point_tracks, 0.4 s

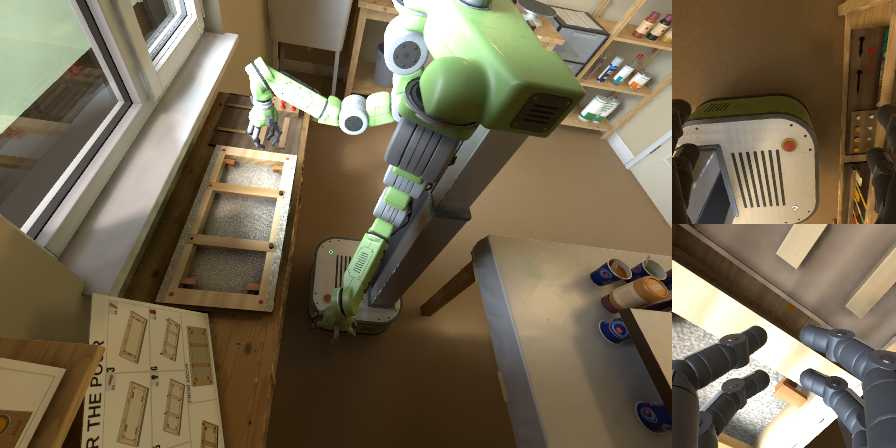R -257 -300 1102, -14 56 81, 82 -40 41, 22, tips 19 -19 146, 18 19 146, -18 20 146, -18 -19 146. L -9 359 1055, -14 56 82, -98 -21 -2, 126, tips 18 74 147, 18 -74 147, -18 -74 147, -18 74 147. Base. Camera 1636, 14 -56 -82
0: (262.7, 112.2, 1.004)
1: (259.2, 142.2, 1.093)
2: (269.8, 138.9, 1.111)
3: (0.019, -0.019, 0.146)
4: (0.018, 0.019, 0.146)
5: (-0.018, 0.020, 0.146)
6: (-0.018, -0.019, 0.146)
10: (337.5, 315.2, 0.957)
11: (311.9, 321.5, 1.053)
12: (352.8, 330.2, 1.056)
13: (0.018, 0.074, 0.147)
14: (0.018, -0.074, 0.147)
15: (-0.018, -0.074, 0.147)
16: (-0.018, 0.074, 0.147)
base: (0.000, 0.000, 0.000)

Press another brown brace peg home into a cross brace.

0: (264.0, 93.2, 1.056)
1: (260.3, 123.0, 1.146)
2: (270.7, 120.4, 1.163)
10: (337.4, 315.2, 0.957)
11: (311.9, 321.5, 1.053)
12: (352.8, 330.1, 1.056)
